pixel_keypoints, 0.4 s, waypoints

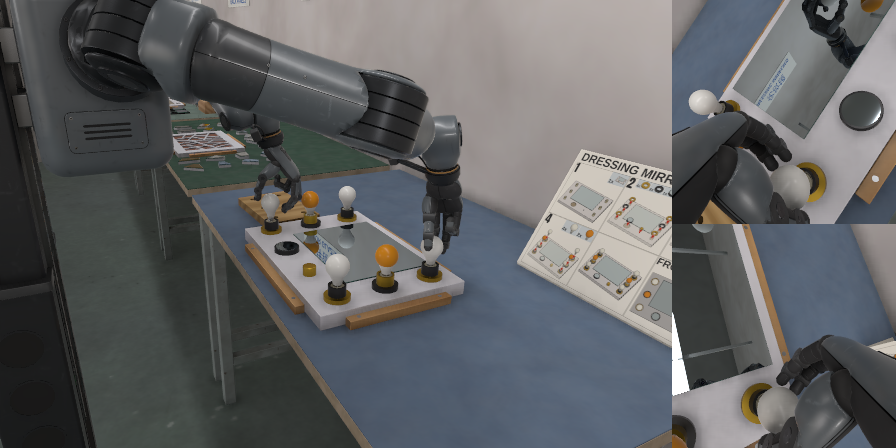R 195 41 1023, -13 99 -5, 43 10 89, 53, tips 17 11 123, 27 81 125, 6 81 125, -13 40 66. L -154 -56 1240, -42 85 32, -90 -34 -26, 53, tips 16 -12 124, 27 -81 125, 6 -82 124, -13 -40 66. Base. Camera 507, 1 -93 -36

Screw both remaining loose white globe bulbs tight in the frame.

R603441500591527497601531502t500501500i500500499m500500500r500500500 L450393530426460481446467521t500500500i500500500m500500500r500500500 B500500500
